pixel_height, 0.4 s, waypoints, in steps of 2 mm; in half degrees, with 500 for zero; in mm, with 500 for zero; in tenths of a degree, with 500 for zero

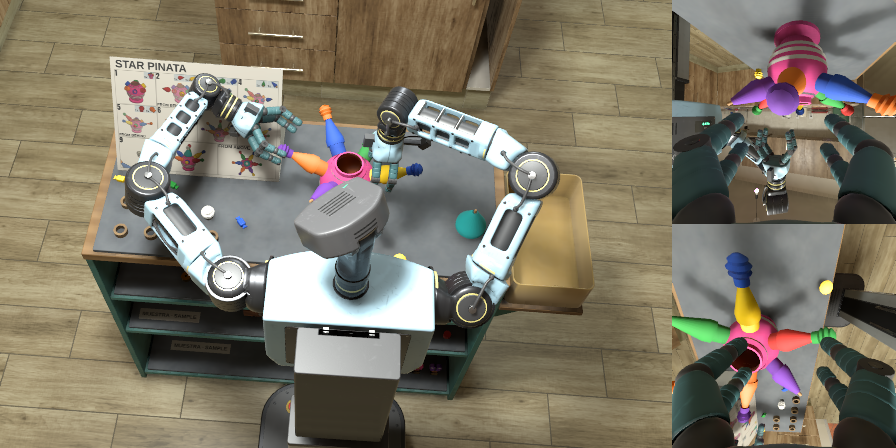R 158 1450 1038, -7 100 1, -1 1 -100, 75, tips 19 -45 131, 19 46 131, -19 45 131, -19 -45 131. L -58 1484 1142, 87 39 -31, 34 0 94, 83, tips 18 50 131, 19 -49 131, -19 -49 131, -19 50 131. Base. Camera 2566, 3 85 52, 100 -4 0

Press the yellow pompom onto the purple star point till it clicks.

R404210535498480508499t500500500i500500500m500500500r500499500 L301140546515520532501t500500500i500499500m500500500r500499500 B500500500
